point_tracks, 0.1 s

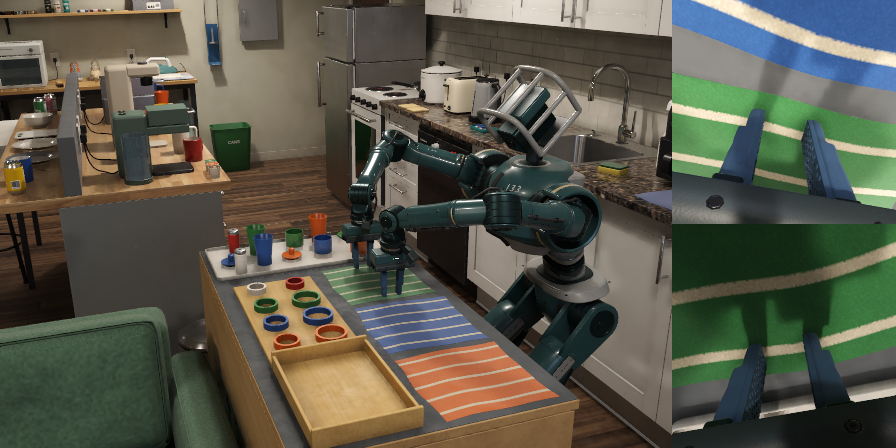R 79 115 2118, 3 96 27, -95 11 -29, 31. L 147 178 1930, 0 92 39, -95 12 -29, 31. Base. Camera 811, -2 -95 -32
0: (361.1, 222.8, 2.086)
1: (370.1, 261.1, 2.126)
2: (353.8, 263.3, 2.111)
10: (391.7, 248.9, 1.883)
11: (381.3, 291.0, 1.923)
12: (399.0, 288.2, 1.937)
base: (0.000, 0.000, 0.000)

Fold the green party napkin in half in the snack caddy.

0: (360.7, 223.8, 2.088)
1: (369.5, 262.1, 2.126)
2: (353.3, 264.2, 2.112)
10: (391.5, 250.0, 1.884)
11: (381.3, 292.1, 1.923)
12: (398.8, 289.3, 1.938)
